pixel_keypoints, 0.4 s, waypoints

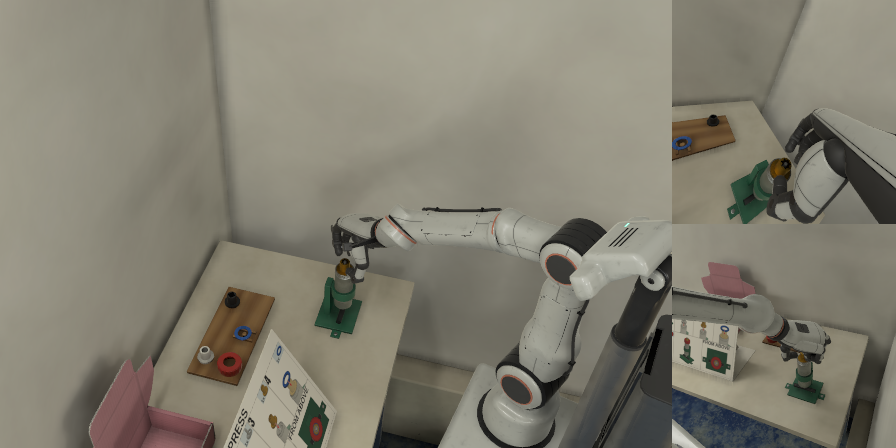R 19 100 1886, -21 71 67, -37 -69 62, 29, tips 23 32 155, 23 101 157, 8 62 104, -14 58 91, -31 56 81. Base. Camera 1593, 3 -71 -71

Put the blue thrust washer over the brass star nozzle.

R519500493513565492503540495t500500500i500500500m500500501r500500502l501500503 B500500500
